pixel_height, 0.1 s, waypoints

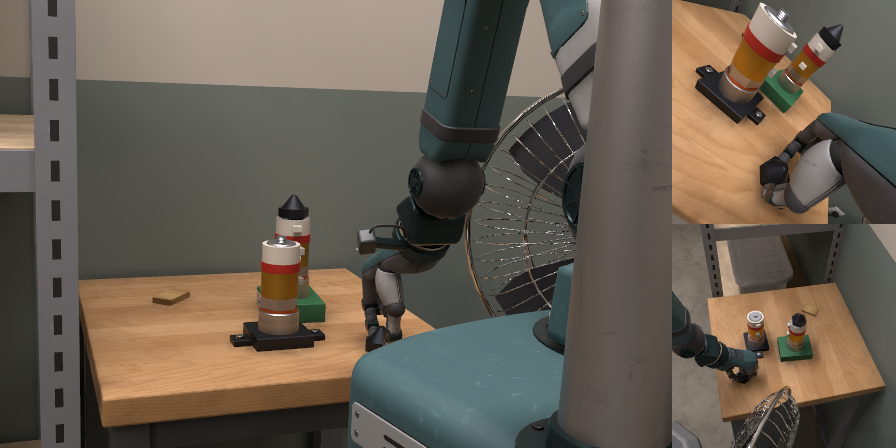R 70 319 952, 0 100 0, -32 0 95, 18, tips 15 23 124, 16 68 125, 6 44 69. Camera 334, 1 19 98, 100 -5 0

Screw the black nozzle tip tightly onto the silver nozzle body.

R380316040500500500486t501517496i502483495m500500497
